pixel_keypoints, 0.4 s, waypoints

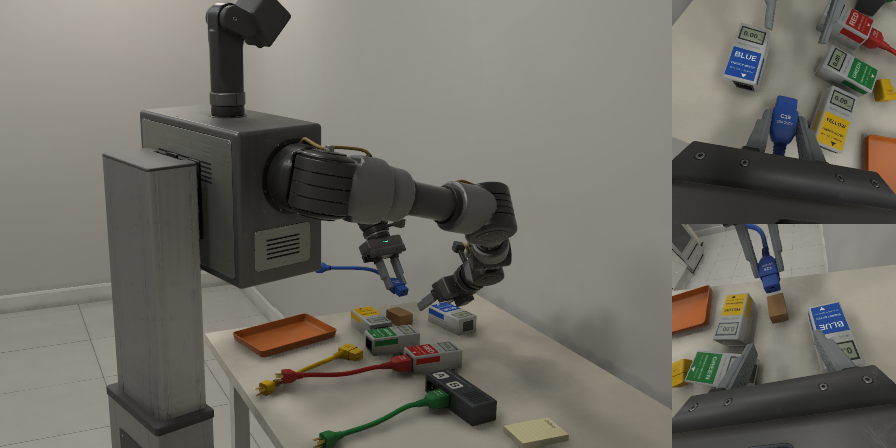R 244 189 2030, -44 46 77, 82 -14 55, 79. L 152 151 2146, 33 91 -26, -82 15 -55, 33. Base. Camera 809, 0 -96 -26

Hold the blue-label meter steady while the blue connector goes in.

R626584499583620499614609499 L542523499555587503561585495 B573499485
